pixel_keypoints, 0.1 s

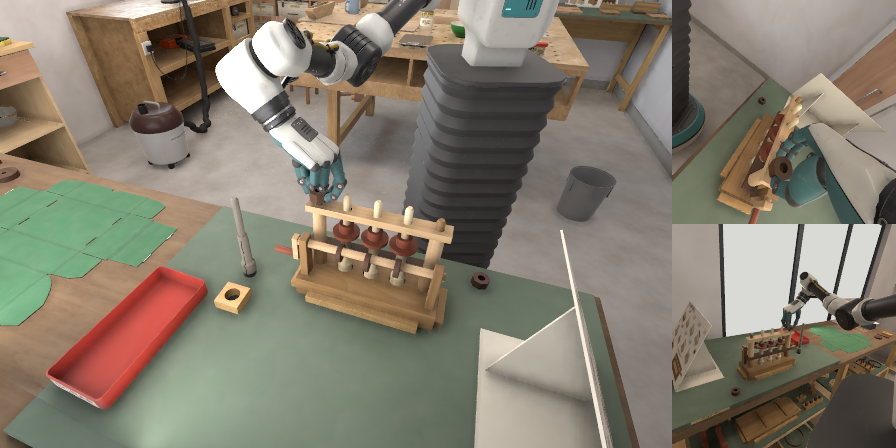R -32 -62 645, 0 76 64, 93 24 -28, 26, tips 16 27 124, 24 68 125, 7 69 125, -10 41 64, -21 39 58. Base. Camera 607, 1 -76 -65

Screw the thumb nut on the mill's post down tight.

R479355499474445496489451502t503531487i498483495m499483493r500500497l501499499 B500500500
